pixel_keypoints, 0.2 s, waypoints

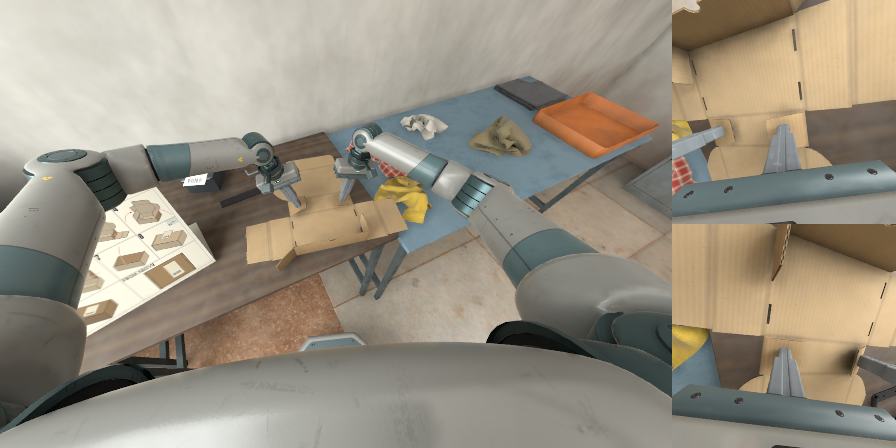R 24 -101 851, -26 58 77, -93 5 -36, 0. L -141 -75 812, 26 47 84, -93 34 10, 0. Base. Head -6 57. Camera 678, 0 -55 -84

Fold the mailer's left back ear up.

R515418479511454485503455482 L447440522458472520466468518 B500500500
